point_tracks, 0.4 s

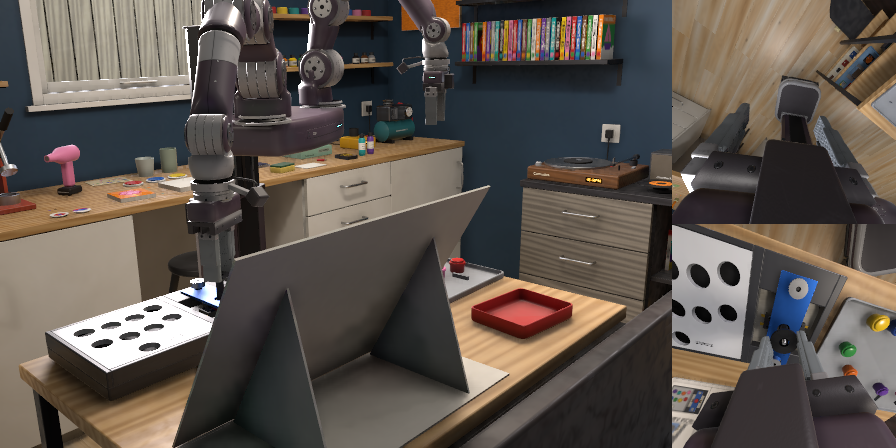R -193 76 1086, 3 97 25, 31 -24 92, 36. L 264 -281 1739, 3 97 26, -34 25 -91, 94. Base. Camera 1263, -3 -97 -25
0: (213.0, 198.3, 1.056)
1: (210.0, 274.4, 1.060)
2: (226.3, 264.0, 1.112)
10: (434.9, 70.9, 1.708)
11: (429.9, 119.5, 1.687)
12: (438.7, 115.1, 1.791)
base: (0.000, 0.000, 0.000)

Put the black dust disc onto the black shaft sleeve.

0: (213.7, 200.2, 1.058)
1: (212.1, 275.3, 1.066)
2: (225.5, 266.7, 1.108)
10: (434.9, 70.9, 1.709)
11: (429.9, 119.5, 1.688)
12: (438.7, 115.1, 1.791)
